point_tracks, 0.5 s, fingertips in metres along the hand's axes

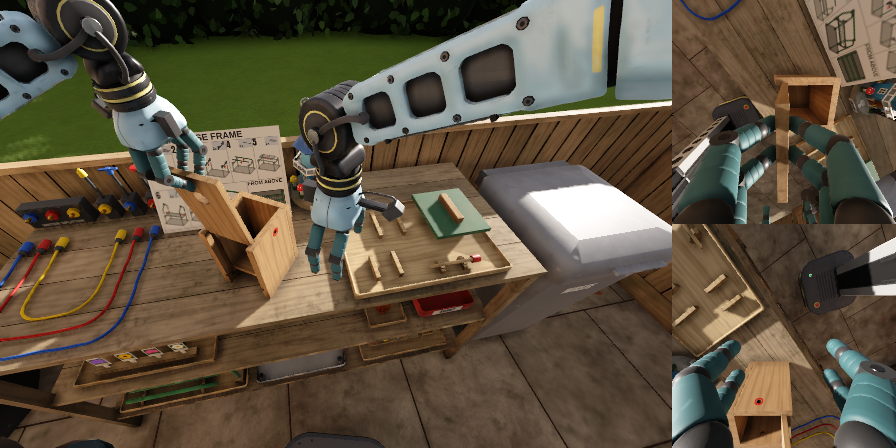R 4 37 445, 0 68 73, -37 68 -63, 89, tips 18 -53 131, 19 53 131, -19 52 131, -19 -53 131. L -260 -81 446, 4 61 79, 38 -74 55, 5, tips 19 9 131, 19 -12 131, -19 -12 131, -19 9 130. Base. Head 4 47. Camera 650, 0 -68 -73
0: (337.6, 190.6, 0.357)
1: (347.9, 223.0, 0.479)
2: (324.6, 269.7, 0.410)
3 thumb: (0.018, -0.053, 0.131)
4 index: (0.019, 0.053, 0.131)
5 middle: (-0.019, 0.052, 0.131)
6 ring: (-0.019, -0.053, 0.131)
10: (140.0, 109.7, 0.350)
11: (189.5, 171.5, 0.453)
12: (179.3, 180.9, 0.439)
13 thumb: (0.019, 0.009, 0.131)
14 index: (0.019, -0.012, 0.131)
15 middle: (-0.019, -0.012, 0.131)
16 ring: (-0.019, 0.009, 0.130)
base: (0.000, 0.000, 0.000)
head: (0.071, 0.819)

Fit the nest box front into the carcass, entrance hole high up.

0: (337.6, 190.7, 0.357)
1: (347.9, 223.0, 0.479)
2: (324.5, 269.9, 0.410)
5 middle: (-0.019, 0.053, 0.131)
10: (159.5, 106.8, 0.372)
11: (197.8, 171.1, 0.467)
12: (189.8, 177.5, 0.455)
13 thumb: (0.019, -0.015, 0.117)
14 index: (0.019, 0.025, 0.106)
15 middle: (-0.019, 0.024, 0.107)
16 ring: (-0.019, -0.024, 0.106)
